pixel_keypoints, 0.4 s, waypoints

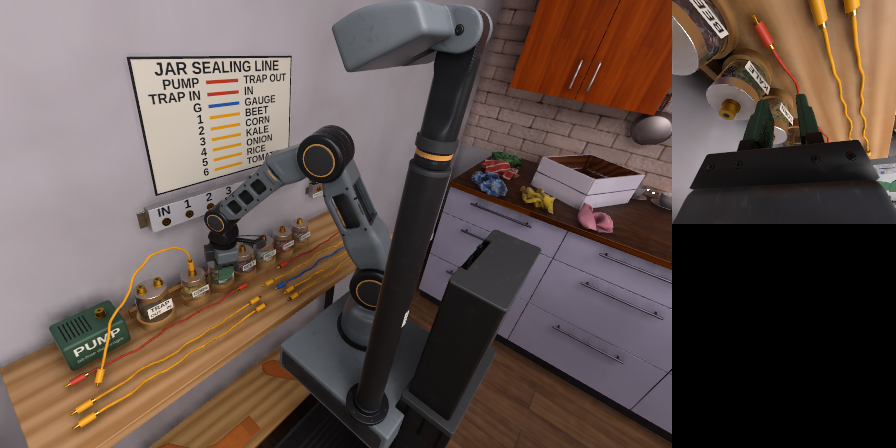R -320 132 949, -19 80 56, 49 58 -66, 30. Base. Camera 757, 10 -84 -53

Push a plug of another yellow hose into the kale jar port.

R380541470393570495402585499 B500500500
